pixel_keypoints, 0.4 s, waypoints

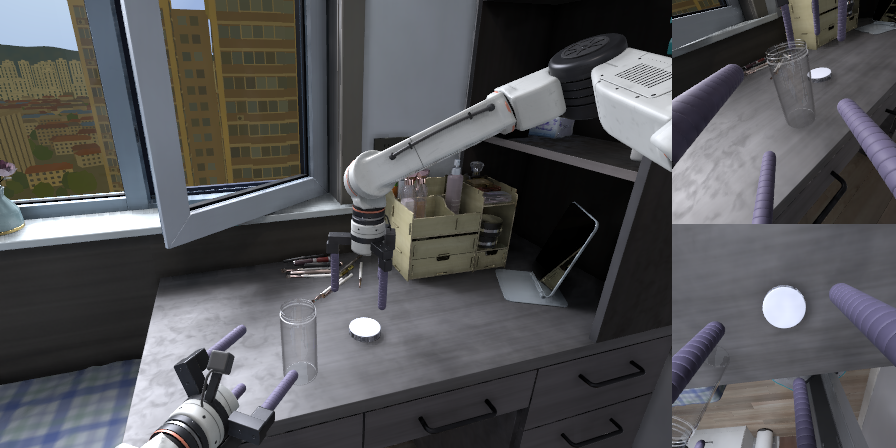R 64 137 829, 0 93 37, 58 -30 75, 116. L -124 223 609, 34 -21 91, 94 14 -32, 105. Camera 550, 0 -93 -37

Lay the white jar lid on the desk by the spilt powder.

done
